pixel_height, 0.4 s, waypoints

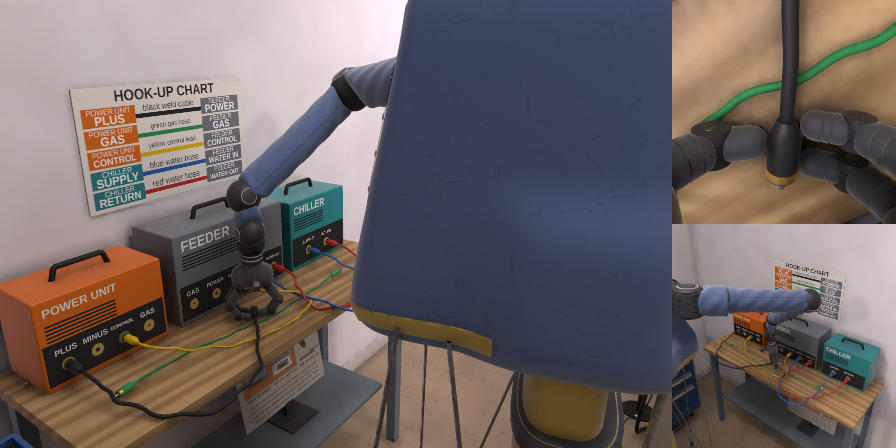R -238 716 1347, -3 99 12, -98 -1 -22, 21, tips 0 -23 158, 15 20 158, -15 21 160. Base. Camera 719, 0 31 95, 100 1 0

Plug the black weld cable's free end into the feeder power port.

R254315004500500500499t500501501i500501503m500499500 B500500500
